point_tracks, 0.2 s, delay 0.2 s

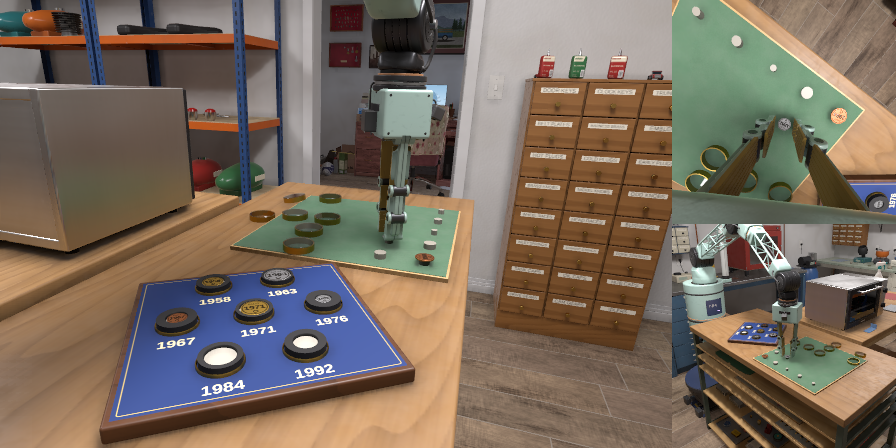R 102 -2 797, -2 95 31, 15 31 -94, 36. Base. Camera 1155, 2 -95 -31
0: (393.6, 158.4, 0.759)
1: (385.3, 217.6, 0.823)
2: (393.4, 226.9, 0.771)
base: (0.000, 0.000, 0.000)

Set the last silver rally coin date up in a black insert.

0: (393.2, 162.8, 0.762)
1: (385.1, 221.5, 0.826)
2: (393.1, 231.0, 0.774)
